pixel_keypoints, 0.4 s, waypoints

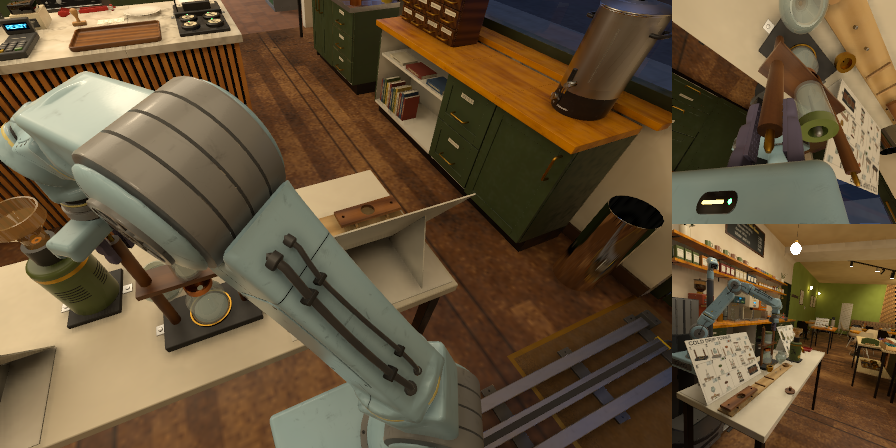R -355 33 543, 0 67 74, 22 -72 66, 23. Base. Camera 697, 0 -67 -74

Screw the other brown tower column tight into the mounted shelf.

R247447503279547493296509509
